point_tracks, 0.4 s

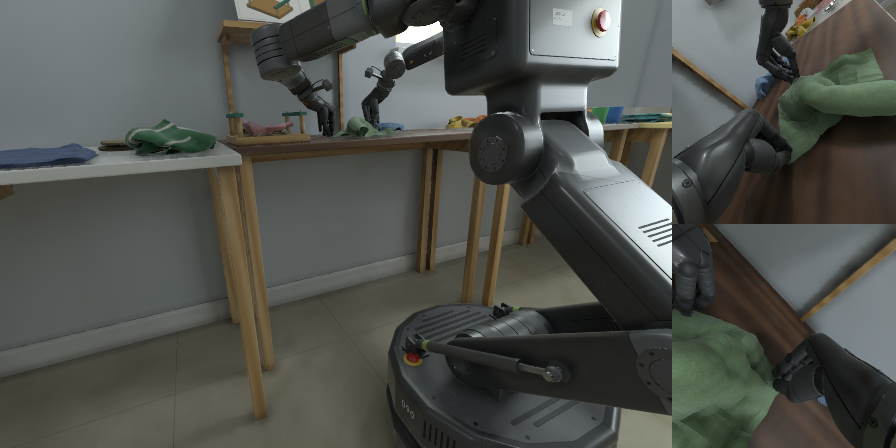R 133 -384 1224, 3 95 32, -59 -24 77, 0, tips 15 34 125, 25 48 125, 3 50 127, -13 47 121, -27 49 109. L -22 -329 1147, 15 87 47, -56 47 -68, 0, tips 12 -43 123, 18 -50 125, 4 -50 124, -12 -47 122, -28 -49 109. Base. Camera 848, -3 -95 -32
0: (369.6, 90.2, 1.186)
1: (371.2, 123.7, 1.216)
2: (367.7, 123.7, 1.232)
3: (0.015, 0.034, 0.125)
4: (0.025, 0.048, 0.125)
5: (0.003, 0.050, 0.127)
6: (-0.013, 0.047, 0.121)
7: (-0.027, 0.049, 0.109)
10: (323.2, 97.1, 1.090)
11: (327.3, 132.8, 1.140)
12: (330.4, 131.3, 1.154)
13: (0.012, -0.043, 0.123)
14: (0.018, -0.050, 0.125)
15: (0.004, -0.050, 0.124)
16: (-0.012, -0.047, 0.122)
17: (-0.028, -0.049, 0.109)
base: (0.000, 0.000, 0.000)

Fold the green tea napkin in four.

0: (374.6, 89.7, 1.175)
1: (376.0, 123.6, 1.205)
2: (372.6, 123.6, 1.221)
3: (0.017, 0.059, 0.116)
4: (0.019, 0.037, 0.120)
5: (0.005, 0.040, 0.122)
10: (323.3, 97.5, 1.090)
11: (327.3, 133.2, 1.140)
12: (330.5, 131.7, 1.154)
13: (0.018, -0.062, 0.115)
14: (0.019, -0.036, 0.120)
15: (0.005, -0.046, 0.122)
